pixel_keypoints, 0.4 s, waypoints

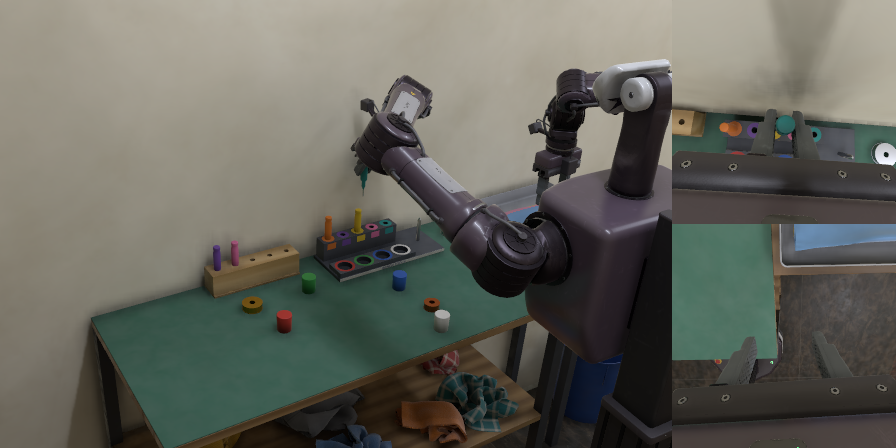R 506 -63 1893, -3 87 49, 82 -26 52, 60. L 65 -131 1912, -32 47 82, 85 -23 47, 16. Base. Camera 1038, 4 -87 -49

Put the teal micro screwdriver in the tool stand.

R721389500 L570374520554413518547415521 B500500500
